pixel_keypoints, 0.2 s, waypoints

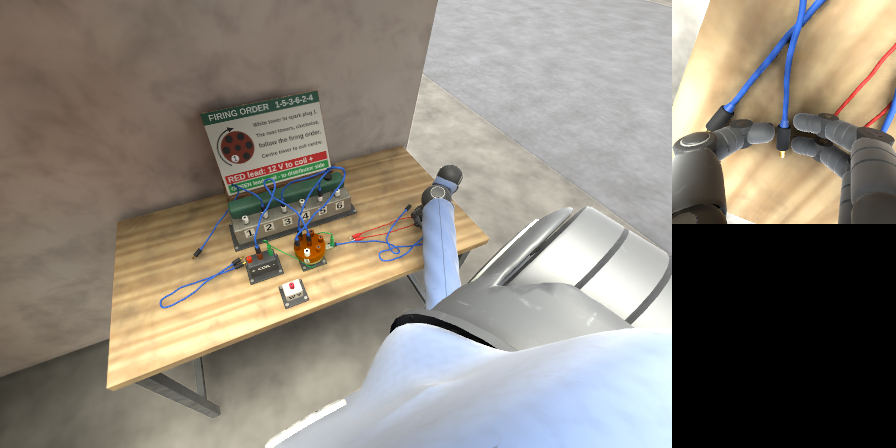R 360 20 1155, -1 65 76, -79 -47 39, 20, tips 0 -23 156, 15 20 158, -15 20 158. Base. Head -38 50. Camera 899, 0 -64 -77

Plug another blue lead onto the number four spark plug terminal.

R600475501597512499586502503t500498502i500504502m500505502 B500500500
